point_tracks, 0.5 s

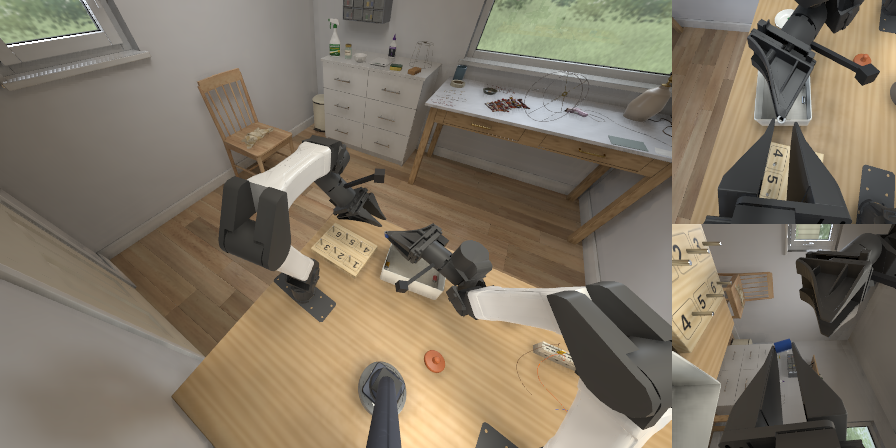R 149 34 616, -63 -62 47, -12 -52 -85, 18. L 113 -10 582, 67 63 38, -51 77 -39, 21. Camera 642, 0 -65 -76
0: (425.6, 266.9, 0.560)
1: (389.1, 238.8, 0.632)
2: (390.2, 232.2, 0.600)
10: (348.7, 186.9, 0.536)
11: (375.6, 225.4, 0.574)
12: (382.4, 213.3, 0.590)

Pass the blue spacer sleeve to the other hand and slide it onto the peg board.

0: (425.6, 266.9, 0.560)
1: (389.2, 238.0, 0.628)
2: (390.1, 233.1, 0.604)
10: (356.5, 191.9, 0.561)
11: (377.9, 231.6, 0.596)
12: (386.5, 220.8, 0.610)
